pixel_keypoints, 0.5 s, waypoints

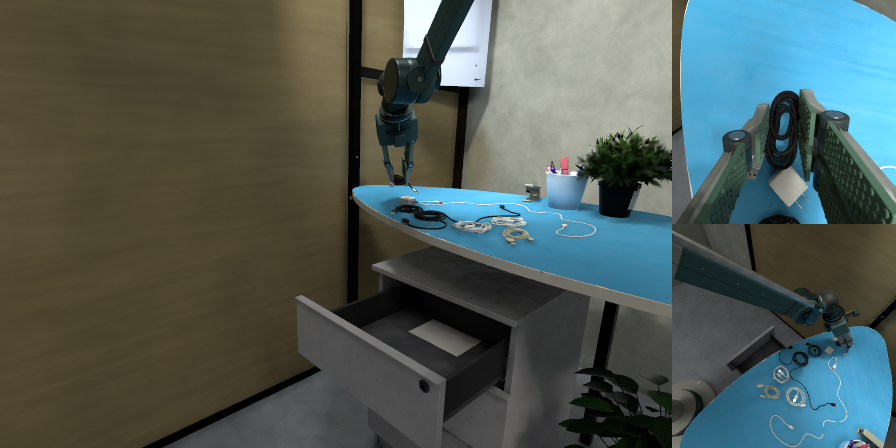R 196 -159 1262, 15 66 74, 99 -16 -6, 31. Camera 998, 0 -97 -26

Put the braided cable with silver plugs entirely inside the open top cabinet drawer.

R560367496555416496568413497
